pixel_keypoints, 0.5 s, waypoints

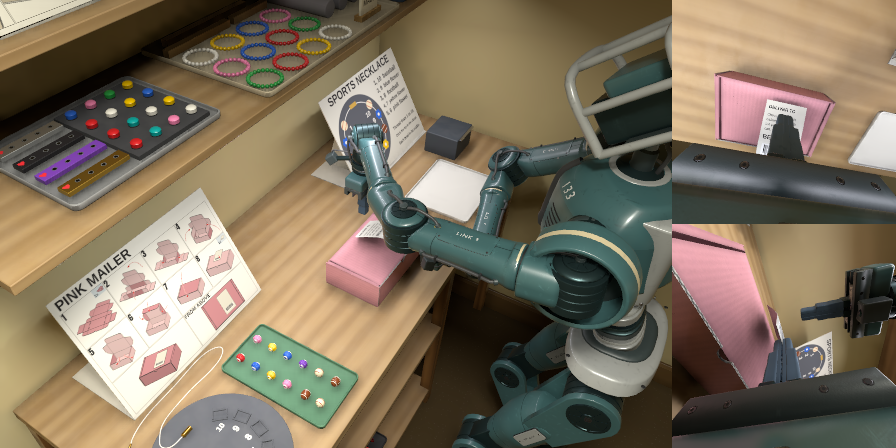R 155 22 1435, -77 -30 56, -12 -80 -59, 0. L 68 -38 1452, 0 75 66, 54 -56 63, 0. Base. Camera 1098, 0 -75 -66

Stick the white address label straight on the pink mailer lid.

R603549510562531511562518508 L533443522
